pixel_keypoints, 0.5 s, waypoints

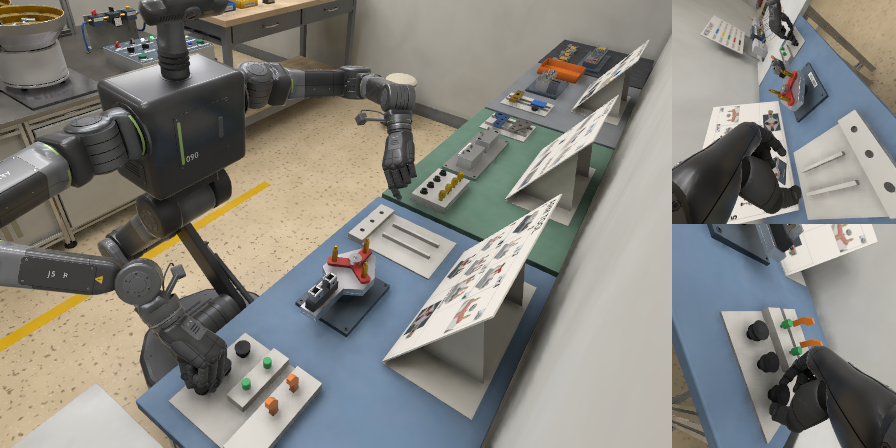R -239 287 786, -12 94 32, 99 14 -6, 14, tips 15 25 124, 15 65 126, 6 43 73, -10 40 65, -21 39 59. L 164 -88 1093, 33 82 47, 36 -57 74, 29, tips 15 -16 125, 15 -77 125, 7 -43 74, -10 -40 66, -22 -39 59. Base. Camera 1613, 7 -77 -63

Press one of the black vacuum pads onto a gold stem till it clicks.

R368644492362729492373732493t501513497i501487497m501500495r500500495l501500496 L551382500566438502562455497t500500500i500500499m500499500r500501500l500500500 B500500500
